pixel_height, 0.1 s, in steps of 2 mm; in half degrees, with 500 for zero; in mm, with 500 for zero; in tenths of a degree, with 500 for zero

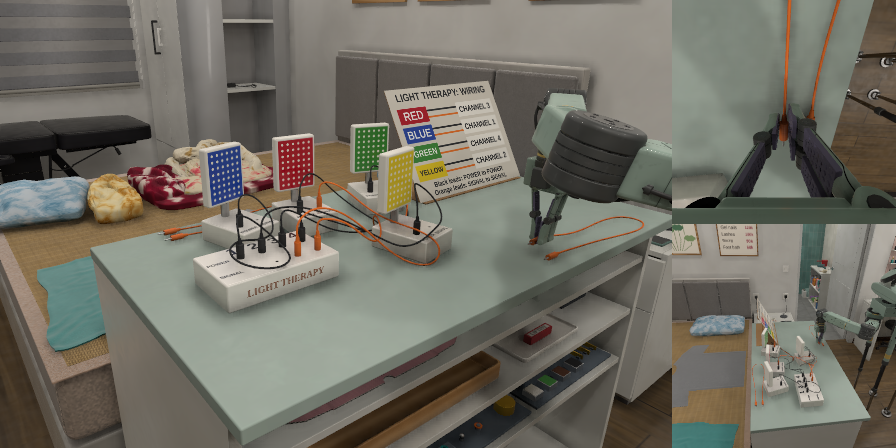R 410 393 974, -3 100 -2, 65 0 -76, 11. Base. Camera 1272, 0 36 93, 100 -1 0

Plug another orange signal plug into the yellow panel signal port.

R542214458504489495489 B500500500
